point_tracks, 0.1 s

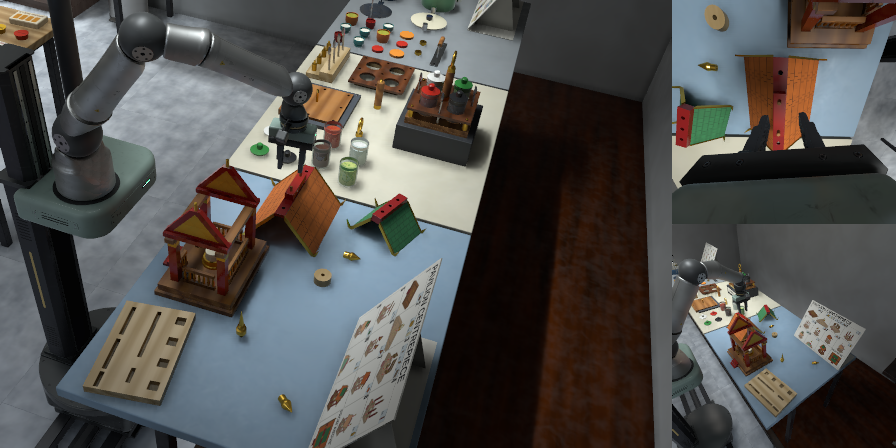R -115 -149 1779, -10 74 66, -98 -20 7, 42. Base. Camera 2149, 10 -74 -66
0: (292.4, 124.9, 1.700)
1: (301.3, 166.8, 1.777)
2: (277.7, 162.0, 1.782)
base: (0.000, 0.000, 0.000)

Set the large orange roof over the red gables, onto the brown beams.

0: (298.0, 128.4, 1.732)
1: (306.2, 170.2, 1.806)
2: (283.7, 164.2, 1.816)
